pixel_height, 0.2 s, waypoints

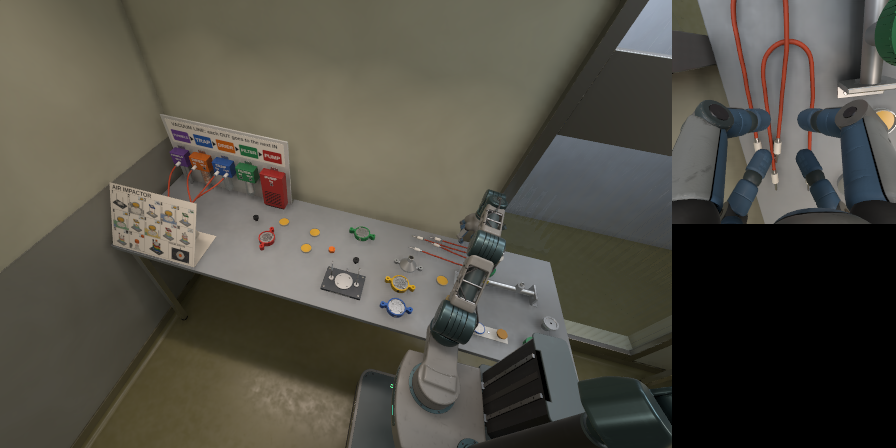R 671 1038 870, 2 100 6, -93 4 -36, 45, tips 0 -32 157, 32 0 157, 0 32 157, -32 0 157. Base. Camera 1183, 5 75 67, 100 -6 0

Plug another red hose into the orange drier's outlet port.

R463245090497500504501t500499500i500500500m500500500r500500500 B500500500
